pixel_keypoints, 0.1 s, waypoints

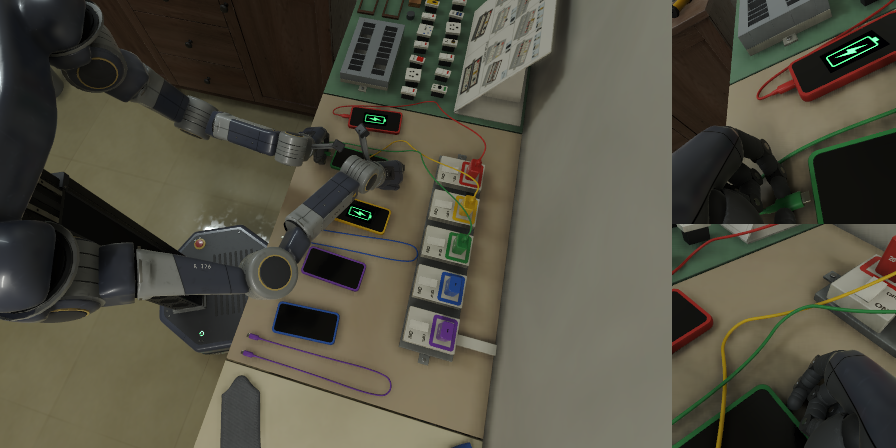R 120 -145 1035, -19 -5 98, 98 -11 18, 21, tips 17 22 105, 17 72 108, 7 44 75, -10 40 66, -21 39 59. L -32 -199 1069, 22 38 90, -9 93 -37, 0, tips 17 -35 106, 21 -56 108, 7 -45 63, -10 -44 56, -22 -42 51. Base. Camera 920, -4 -36 -93

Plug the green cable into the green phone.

R555418508533426506550423508t500500501m500500500r500500499l500500500 L477359501488399502488394499t503489493i500509495m500500500r500500500l500500500 B500500500
